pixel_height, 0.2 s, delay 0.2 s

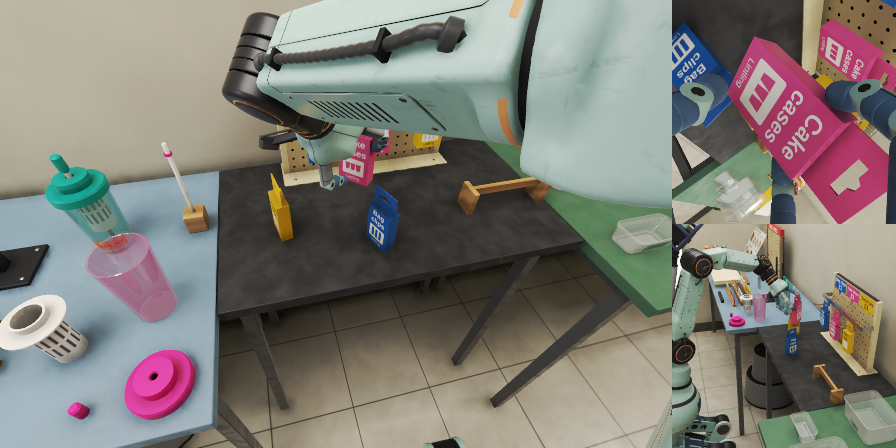R 27 300 456, 34 72 60, 36 -69 63, 69, tips 0 -49 147, 34 19 147, -34 19 147. Base. Camera 517, 0 72 69, 100 0 0

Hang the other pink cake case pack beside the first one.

R380130229500465500485t500500500i488498498m512498498 B500500500
